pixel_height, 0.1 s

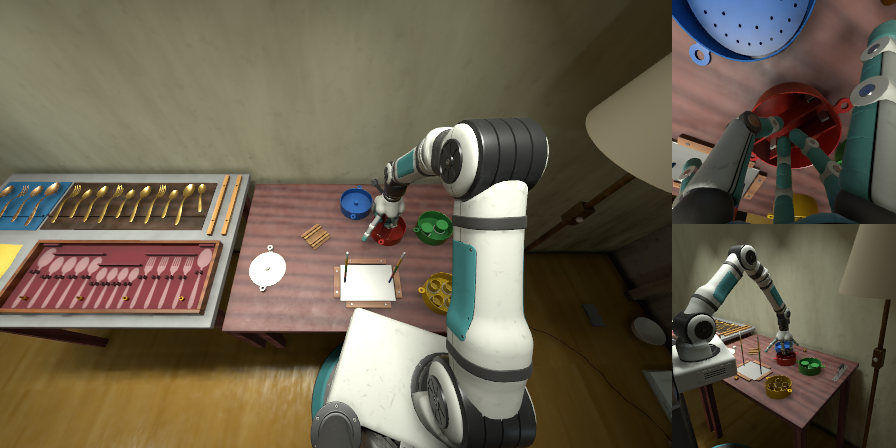R 183 785 517, -1 100 -1, 90 0 -44, 14, tips 0 -14 146, 113 -37 129, 8 12 146, -9 12 146, -112 -36 129. Base. Camera 847, 0 84 54, 100 0 0

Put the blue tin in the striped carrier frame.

R383220066500500500501t500500500i499501501m500500500r500500500l500500500
